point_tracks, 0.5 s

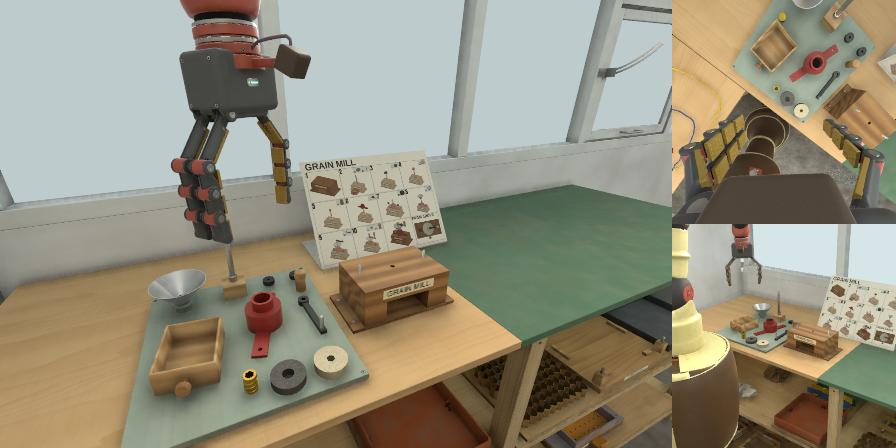R -104 -12 394, 4 92 38, 43 -36 83, 119. Base. Camera 428, -2 -92 -38
0: (237.1, 112.4, 0.348)
1: (210.3, 235.3, 0.337)
2: (283.9, 197.3, 0.452)
base: (0.000, 0.000, 0.000)

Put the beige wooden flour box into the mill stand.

0: (160.9, 198.6, 0.381)
1: (168.9, 299.9, 0.392)
2: (194.3, 268.2, 0.462)
